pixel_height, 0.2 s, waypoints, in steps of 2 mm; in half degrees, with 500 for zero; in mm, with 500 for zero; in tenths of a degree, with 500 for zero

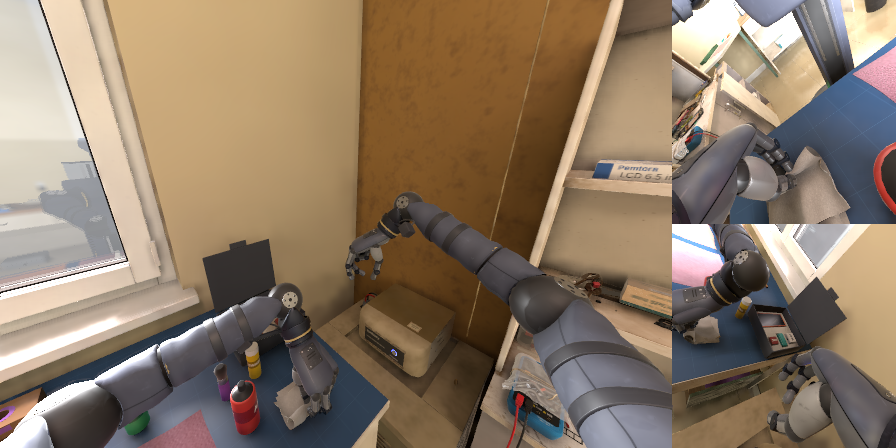R 75 335 540, 0 100 0, -99 0 11, 28, tips 15 20 124, 21 78 125, 5 48 120, -10 38 59, -21 37 54. L -51 506 316, -3 100 3, -69 -4 72, 0, tips 15 -36 126, 21 -51 123, 5 -50 121, -10 -38 58, -21 -38 54. Base. Camera 1306, 0 33 95, 100 0 0

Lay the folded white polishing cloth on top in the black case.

R362274486500500500499t500500500i500500500m500499500r500500500l501500500 L307390415499496499500t501497499i500503499m500501499r500500500l501500500 B500500500
